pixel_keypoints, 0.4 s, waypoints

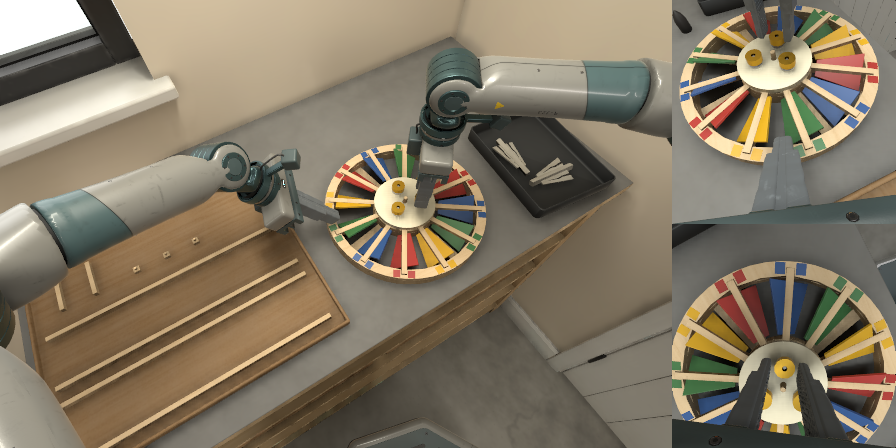R 167 -60 750, 3 51 86, -17 85 -49, 32. L -10 -15 759, 62 26 74, 24 84 -50, 0. Base. Camera 1549, -3 -51 -86

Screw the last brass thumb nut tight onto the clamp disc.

R596392501573442496596464506 L451460504495495503493483503 B500500500
